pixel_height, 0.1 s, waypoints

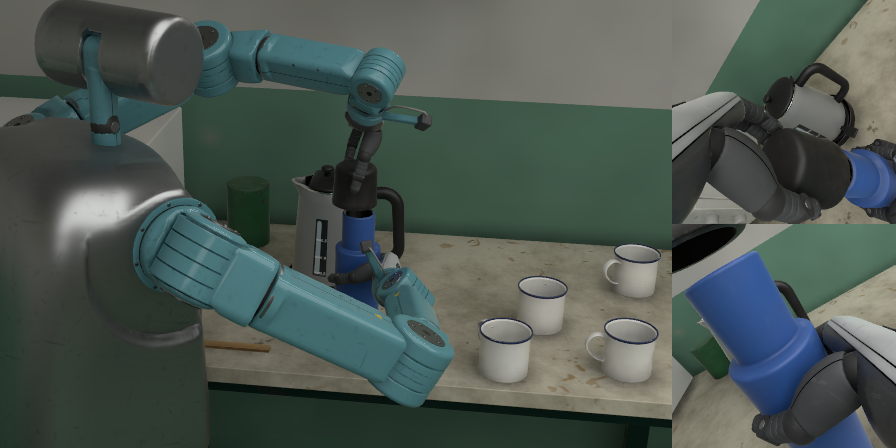R 33 812 1728, -75 34 57, 61 1 80, 58, tips 15 14 123, 21 92 127, 4 81 125. L 42 634 1718, -21 98 0, 1 0 -100, 65, tips 15 -6 125, 21 -87 125, 3 -85 125. Camera 952, 1 39 92, 100 -2 0

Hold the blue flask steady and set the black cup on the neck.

R346271140500500500486t502535491i499487502m500485497 L358180310501500499486t503462493i499528496m501512498
